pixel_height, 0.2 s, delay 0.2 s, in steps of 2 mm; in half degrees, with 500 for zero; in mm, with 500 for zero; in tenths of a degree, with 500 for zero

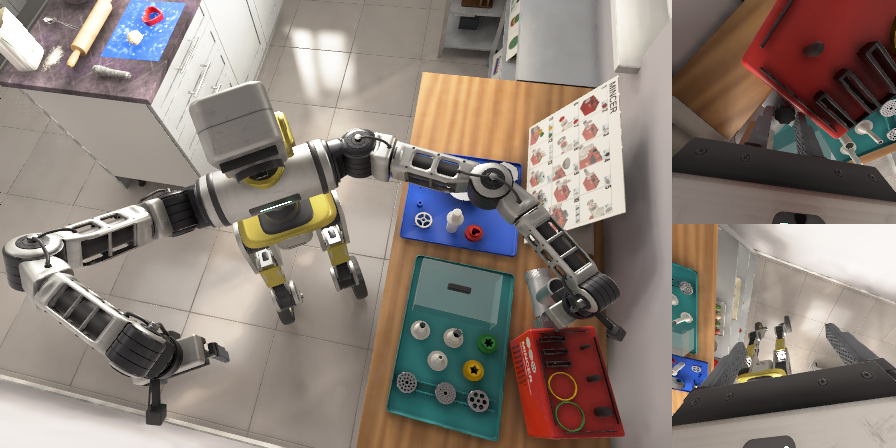R -340 816 96, 0 100 0, -95 0 -31, 110. L 427 1056 225, 1 100 -2, -88 0 -48, 31. Base. Camera 2076, -8 90 42, 100 9 0

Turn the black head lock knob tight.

R192366630 L556317510500513500472 B500500500
